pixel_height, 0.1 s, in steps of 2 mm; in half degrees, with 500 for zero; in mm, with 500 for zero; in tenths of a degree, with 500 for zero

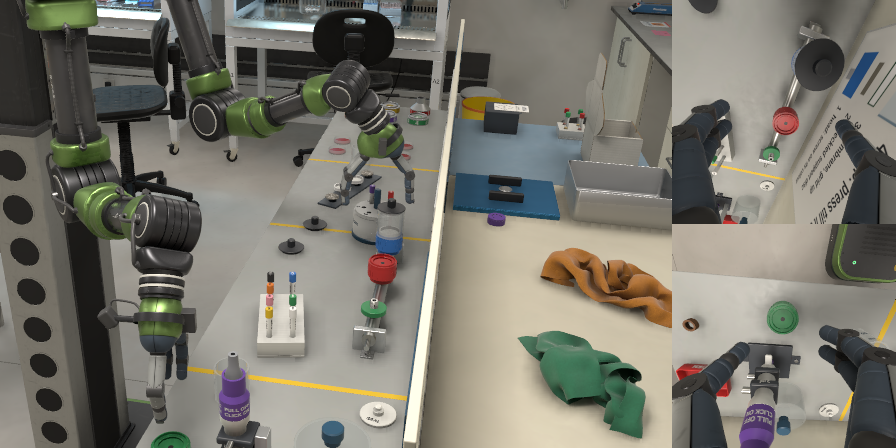R -215 673 853, 0 100 1, 0 -1 100, 74, tips 0 -46 146, 12 45 147, -12 45 147. L 102 598 1384, 0 100 0, 100 0 5, 113, tips 0 66 146, 12 -65 147, -12 -64 147. Base. Camera 1622, 1 43 90, 100 -3 0

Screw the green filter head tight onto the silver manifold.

R167418449499503500500t500500500i500500500m500500500 L370177520501474501492t500496500i500505500m500505500 B500500500
